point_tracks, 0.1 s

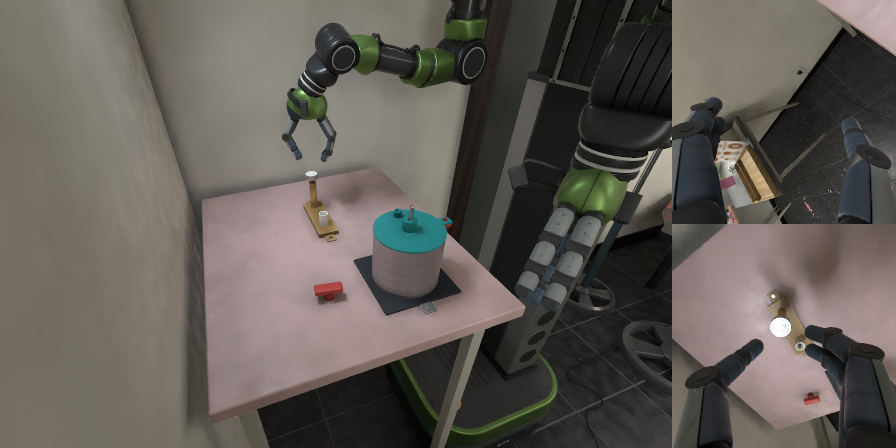R -59 -170 812, 4 82 57, 100 1 -9, 45, tips 0 -32 145, 12 31 146, -12 31 147. L 227 75 375, -43 90 3, 50 21 84, 126, tips 0 75 145, 12 -74 147, -12 -74 147. Camera 486, -3 -82 -57
0: (305.8, 101.5, 0.743)
1: (297.0, 152.7, 0.815)
2: (323.8, 152.5, 0.808)
3: (0.000, -0.032, 0.145)
4: (0.012, 0.031, 0.146)
5: (-0.012, 0.031, 0.147)
10: (588.4, 193.3, 0.370)
11: (538.6, 293.1, 0.436)
12: (539.8, 287.9, 0.313)
13: (0.000, 0.075, 0.145)
14: (0.012, -0.074, 0.147)
15: (-0.012, -0.074, 0.147)

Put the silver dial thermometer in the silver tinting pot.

0: (305.9, 104.9, 0.749)
1: (296.7, 155.3, 0.821)
2: (323.4, 155.4, 0.815)
3: (0.000, -0.031, 0.145)
10: (588.5, 193.3, 0.370)
11: (538.7, 293.1, 0.436)
12: (539.9, 287.9, 0.313)
